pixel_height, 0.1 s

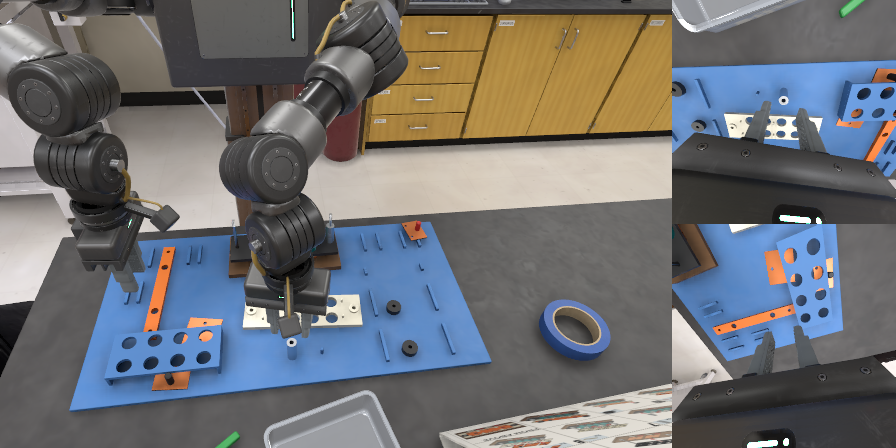R -283 512 414, 0 100 0, 6 0 -100, 28. L -44 565 365, 0 100 1, -99 0 12, 36. Base. Camera 662, 3 69 73, 100 -5 0

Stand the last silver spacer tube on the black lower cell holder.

R133274150 L290327094499500500500 B500500500
